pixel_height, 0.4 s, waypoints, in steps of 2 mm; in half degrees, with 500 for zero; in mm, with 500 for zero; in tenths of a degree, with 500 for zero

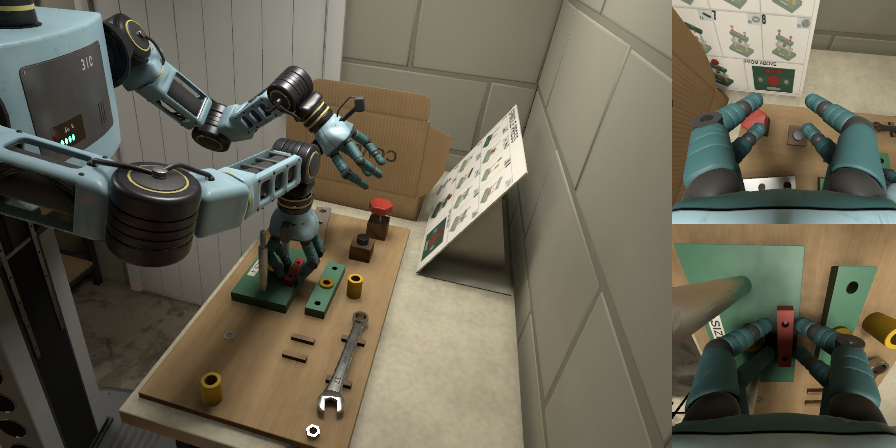R -40 544 716, 2 100 0, 97 -2 -25, 22, tips 19 -19 131, 19 19 131, -19 19 131, -19 -19 131. L 99 399 856, 75 64 -14, -18 0 -98, 42, tips 19 29 131, 19 -29 131, -19 -29 131, -19 29 131. Base. Camera 1443, 4 52 85, 100 -7 0

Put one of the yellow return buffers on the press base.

R291210516504504496501t500500501i500500500m500500500r500500500 L370170522500500500501t500500500i500501500m500501500r500501500 B500500500
